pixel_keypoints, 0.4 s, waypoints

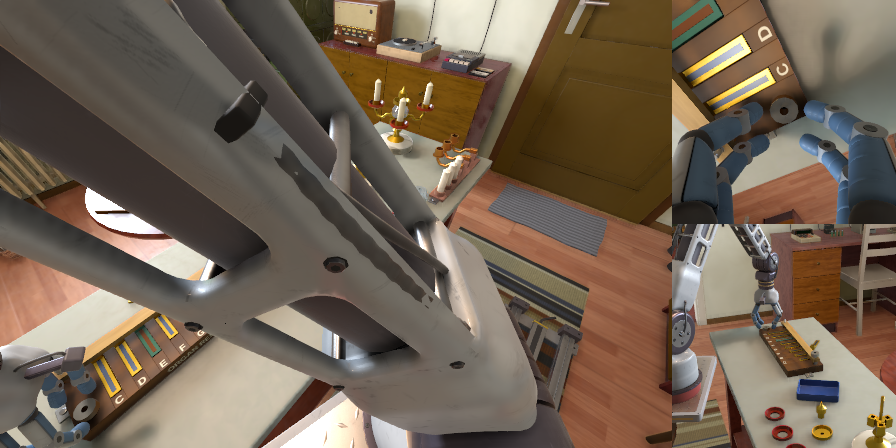R -379 266 393, 1 71 70, 40 64 -65, 39, tips 18 -27 147, 18 27 147, -18 24 146, -18 -23 146. Base. Camera 514, 0 -71 -71

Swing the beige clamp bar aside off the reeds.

R145695456238712468204778466t500501500i500499500m500502500r500497500
